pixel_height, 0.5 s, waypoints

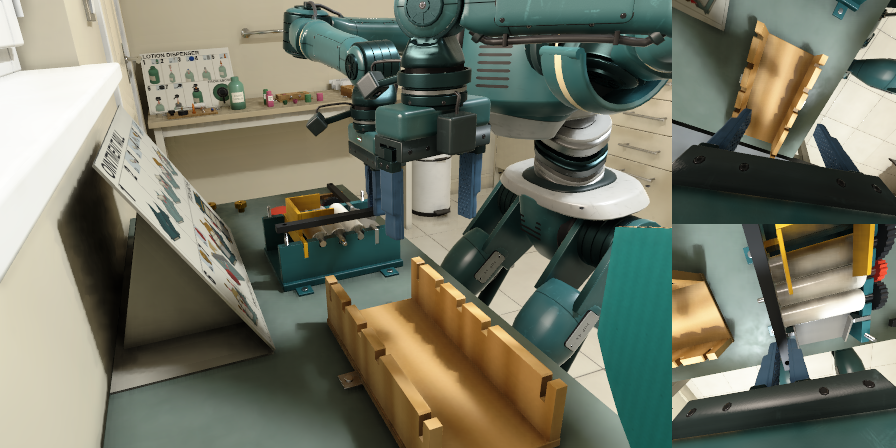R 48 275 726, 0 100 0, -32 1 95, 13. L 92 205 500, 0 100 -1, 88 0 48, 87. Base. Camera 384, -2 38 92, 100 6 0

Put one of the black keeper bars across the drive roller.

R376209101500500500487 L431215179 B500500500
